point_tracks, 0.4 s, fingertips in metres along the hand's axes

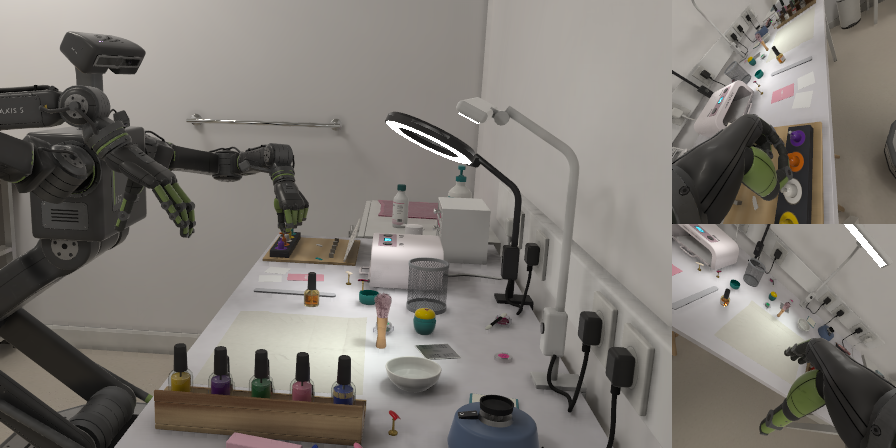R -304 4 1141, -3 98 21, 100 5 -8, 96, tips 15 -12 123, 21 106 124, 4 106 125, -13 107 122, -28 104 102. L -133 28 1779, -5 98 19, -44 -19 88, 0, tips 17 -40 105, 20 -50 106, 7 -45 63, -10 -42 57, -22 -42 52. Base. Camera 455, 3 -98 -21
0: (151.6, 153.9, 1.116)
1: (119.9, 223.7, 1.146)
2: (187.3, 227.2, 1.136)
3 thumb: (0.015, -0.012, 0.123)
4 index: (0.021, 0.106, 0.124)
5 middle: (0.004, 0.106, 0.125)
6 ring: (-0.013, 0.107, 0.122)
7 little: (-0.028, 0.104, 0.102)
10: (285.7, 188.1, 1.756)
11: (282.5, 232.8, 1.788)
12: (285.4, 234.4, 1.770)
13 thumb: (0.017, -0.040, 0.105)
14 index: (0.020, -0.050, 0.106)
15 middle: (0.007, -0.045, 0.063)
16 ring: (-0.010, -0.042, 0.057)
17 little: (-0.022, -0.042, 0.052)
base: (0.000, 0.000, 0.000)

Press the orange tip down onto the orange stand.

0: (151.3, 153.8, 1.116)
1: (119.6, 223.6, 1.146)
2: (187.0, 227.1, 1.136)
10: (285.0, 192.0, 1.759)
11: (281.9, 236.7, 1.790)
12: (284.7, 238.3, 1.772)
13 thumb: (0.020, -0.057, 0.094)
14 index: (0.023, -0.035, 0.095)
15 middle: (0.007, -0.046, 0.061)
16 ring: (-0.010, -0.043, 0.055)
17 little: (-0.022, -0.042, 0.050)
